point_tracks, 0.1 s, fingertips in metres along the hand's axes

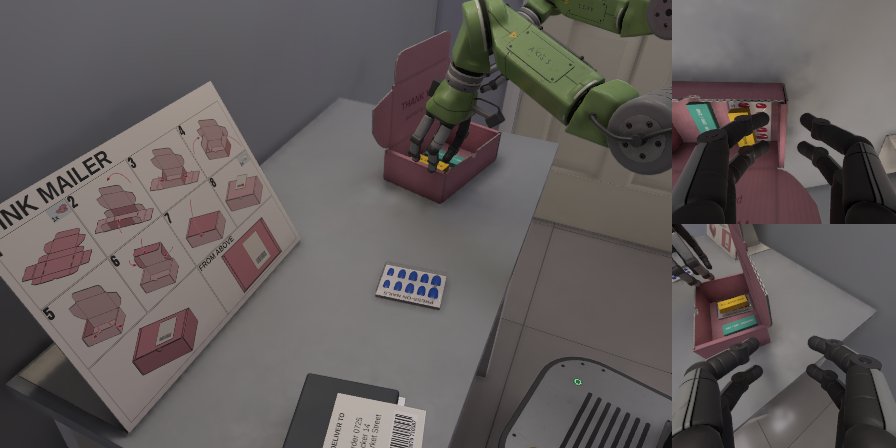R 305 -330 1254, -70 71 8, -46 -53 71, 53, tips 19 -35 147, 18 35 147, -18 35 147, -18 -34 147. L 177 -125 1031, -21 72 66, -64 40 -65, 34, tips 19 25 147, 18 -24 147, -18 -25 147, -18 25 146. Base. Camera 612, 0 -80 -60
0: (510.4, 35.6, 1.245)
1: (482.1, 81.0, 1.228)
2: (461.3, 69.6, 1.280)
3 thumb: (0.019, -0.035, 0.147)
4 index: (0.018, 0.035, 0.147)
5 middle: (-0.018, 0.035, 0.147)
6 ring: (-0.018, -0.034, 0.147)
10: (454.6, 97.8, 0.952)
11: (423.7, 159.5, 1.013)
12: (439.2, 150.0, 1.048)
13 thumb: (0.019, 0.025, 0.147)
14 index: (0.018, -0.024, 0.147)
15 middle: (-0.018, -0.025, 0.147)
16 ring: (-0.018, 0.025, 0.146)
base: (0.000, 0.000, 0.000)

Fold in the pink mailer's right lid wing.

0: (501.2, 33.4, 1.256)
1: (472.7, 78.2, 1.240)
2: (452.6, 67.0, 1.292)
6 ring: (-0.018, -0.035, 0.147)
10: (450.7, 108.7, 0.968)
11: (420.5, 168.9, 1.029)
12: (435.9, 159.2, 1.064)
14 index: (0.018, -0.025, 0.147)
16 ring: (-0.018, 0.025, 0.147)
